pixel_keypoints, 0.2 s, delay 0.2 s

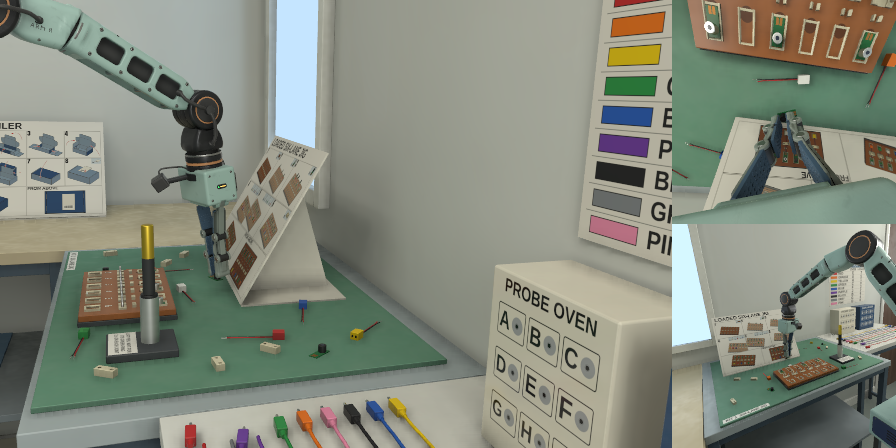R -214 74 1176, 7 96 28, -67 -16 73, 10. Base. Camera 374, 3 -98 -20

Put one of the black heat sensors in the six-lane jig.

R343440501352535512342534496
